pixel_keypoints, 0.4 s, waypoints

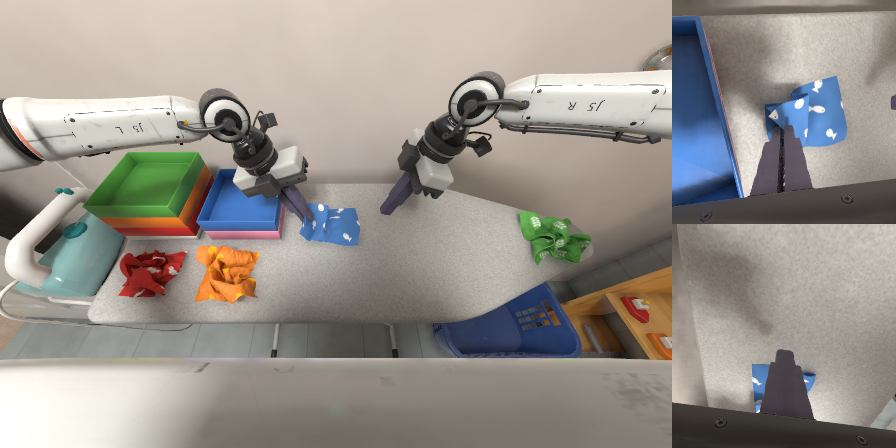R 118 -36 518, -31 54 78, 0 82 -57, 0. L -70 -20 525, 36 54 76, 93 -21 -29, 3. Base. Head 0 55. Camera 1344, 0 -57 -82

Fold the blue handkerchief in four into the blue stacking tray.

R566424516534472512535485504 L441434499473484501466487498 B500500500 E500500
